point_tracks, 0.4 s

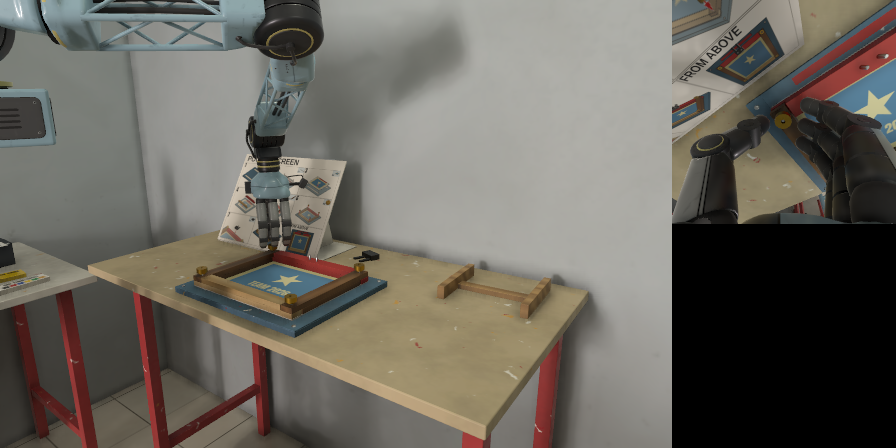R -169 32 1310, 3 97 22, 24 21 -95, 37, tips 0 -31 176, 30 29 178, 0 29 178, -30 29 178. Camera 433, -2 -97 -25
0: (269.3, 191.0, 1.283)
1: (270.9, 232.6, 1.337)
2: (273.4, 237.5, 1.283)
3: (0.000, -0.031, 0.176)
4: (0.030, 0.029, 0.178)
5: (0.000, 0.029, 0.178)
6: (-0.030, 0.029, 0.178)

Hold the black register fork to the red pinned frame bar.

0: (290.9, 189.9, 1.220)
1: (299.0, 226.2, 1.302)
2: (297.3, 237.2, 1.249)
3: (0.000, -0.032, 0.176)
4: (0.030, 0.030, 0.178)
5: (0.000, 0.030, 0.178)
6: (-0.030, 0.031, 0.178)
